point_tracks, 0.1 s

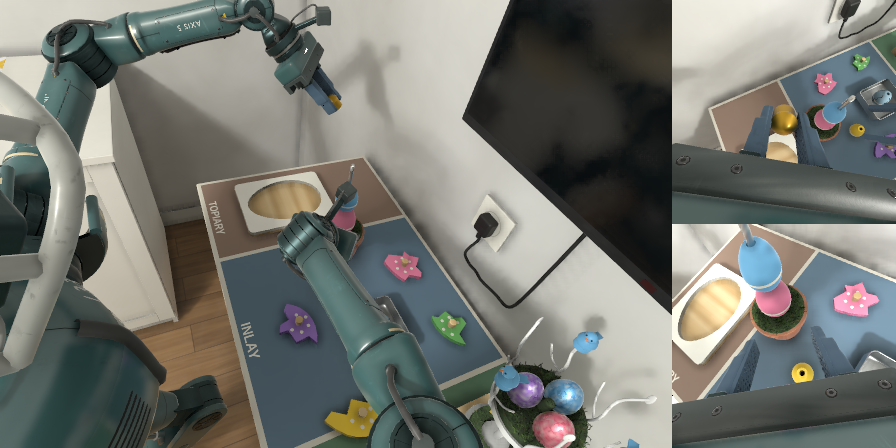R -4 22 720, 18 1 98, 93 33 -17, 60. L -8 -240 736, 60 57 56, -24 80 -56, 26. Base. Camera 689, 11 -67 -73
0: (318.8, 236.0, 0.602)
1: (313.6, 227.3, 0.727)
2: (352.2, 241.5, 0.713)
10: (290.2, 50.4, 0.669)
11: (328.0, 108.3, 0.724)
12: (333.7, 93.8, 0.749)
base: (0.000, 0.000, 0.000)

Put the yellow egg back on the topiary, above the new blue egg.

0: (310.8, 266.2, 0.603)
1: (307.1, 252.7, 0.728)
2: (345.5, 267.6, 0.713)
10: (290.1, 50.4, 0.669)
11: (329.6, 104.1, 0.731)
12: (332.1, 97.7, 0.742)
